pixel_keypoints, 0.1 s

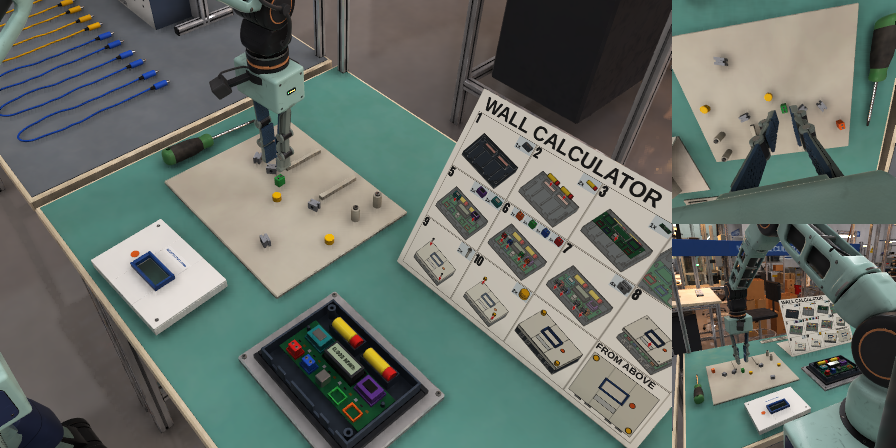R -103 -119 1086, -1 68 73, -73 -50 46, 23. Base. Camera 790, 0 -68 -73

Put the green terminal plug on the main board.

R435317507448411506431395506 B500500500
